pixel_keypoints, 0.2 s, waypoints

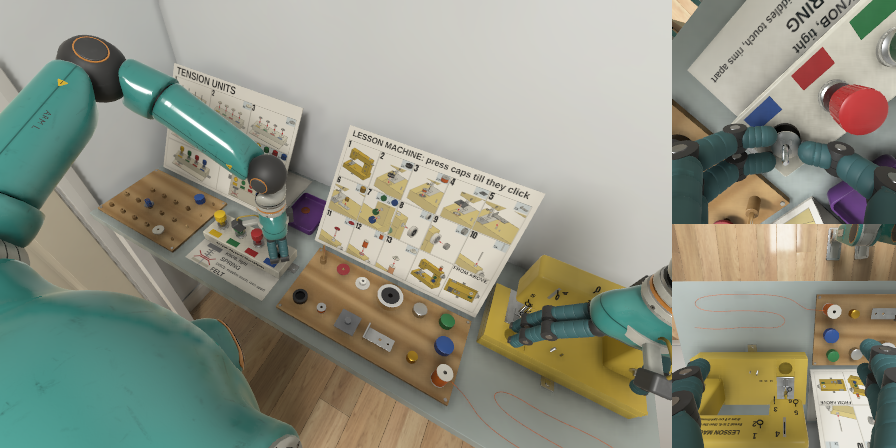R 315 174 417, -6 65 75, -90 -37 25, 126, tips 0 -75 146, 12 74 147, -12 74 147. L -139 64 757, -6 66 75, -27 -74 62, 16, tips 0 19 129, 12 -13 131, -12 -14 131. Base. Camera 656, 6 -65 -75

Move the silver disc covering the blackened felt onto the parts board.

R812638500 L436483488440529483441540495t500497499i500503499m500502498 B500500500
